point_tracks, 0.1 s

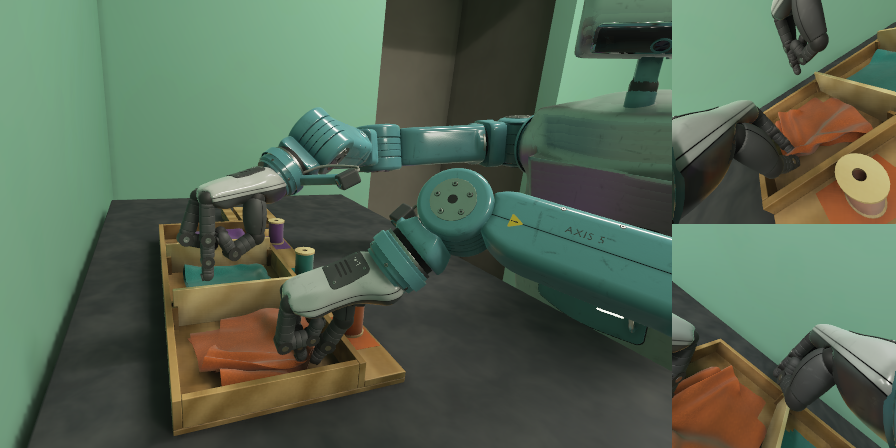R -145 52 475, -27 96 -6, -78 -25 -57, 0, tips 21 44 80, 17 48 125, 6 44 74. L -39 139 447, -28 85 44, 91 10 40, 0, tips 15 -28 124, 18 -44 123, 7 -44 67. Base. Camera 1087, 7 -96 -28
0: (237.4, 168.4, 0.482)
1: (216.3, 270.5, 0.481)
2: (199.5, 267.2, 0.469)
3: (0.021, 0.044, 0.080)
4: (0.017, 0.048, 0.125)
5: (0.006, 0.044, 0.074)
10: (329.5, 261.6, 0.394)
11: (307.5, 352.2, 0.451)
12: (289.4, 352.7, 0.443)
13: (0.015, -0.028, 0.124)
14: (0.018, -0.044, 0.123)
15: (0.007, -0.044, 0.067)
base: (0.000, 0.000, 0.000)

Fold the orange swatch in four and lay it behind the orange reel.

0: (237.1, 168.3, 0.482)
1: (216.0, 270.5, 0.481)
2: (199.2, 267.2, 0.469)
4: (0.017, 0.048, 0.124)
5: (0.006, 0.043, 0.075)
10: (329.5, 261.7, 0.394)
11: (308.8, 352.2, 0.452)
12: (288.0, 352.7, 0.443)
13: (0.015, -0.030, 0.123)
14: (0.015, -0.057, 0.125)
15: (0.007, -0.044, 0.072)
